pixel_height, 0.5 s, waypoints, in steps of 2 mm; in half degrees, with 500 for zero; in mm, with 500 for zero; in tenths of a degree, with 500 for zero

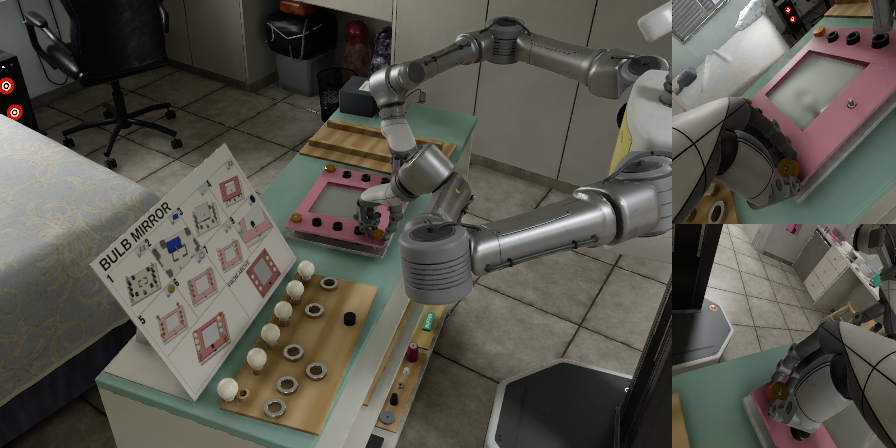R 162 863 1382, 0 100 1, 23 1 -97, 17, tips 16 33 134, 26 68 135, 6 67 135, -11 44 67. L 90 863 1164, 0 100 -1, 84 -1 -53, 18, tips 16 -33 134, 26 -67 136, 6 -68 135, -11 -44 66. Base. Camera 1740, 0 59 81, 100 1 0

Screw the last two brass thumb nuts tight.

R404177439499610501486t502518495i498492497m500494498r500502494 L378230439501609499485t501483495i498509497m500506497r500499495 B500500500
